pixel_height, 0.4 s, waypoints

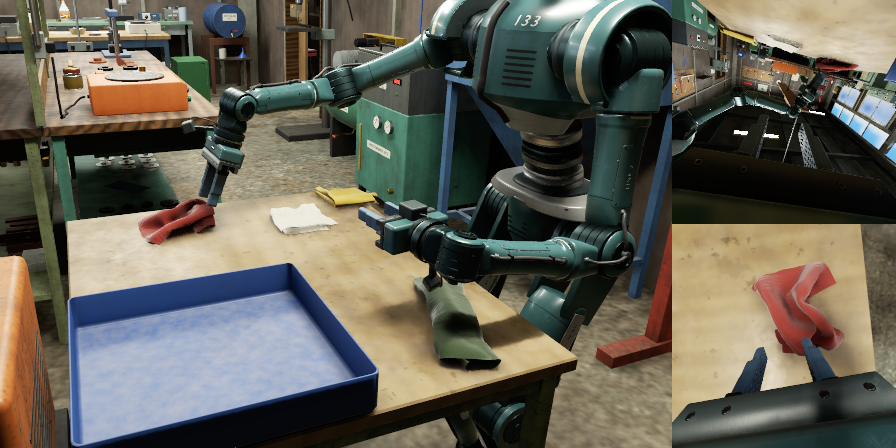R -271 440 1256, -33 93 -14, -47 -3 88, 50. L 78 369 985, -52 0 85, -85 1 -52, 44. Base. Camera 518, 1 37 93, 100 -2 0

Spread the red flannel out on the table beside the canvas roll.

R208195075502497501503 L376211149500500500500 B500500500
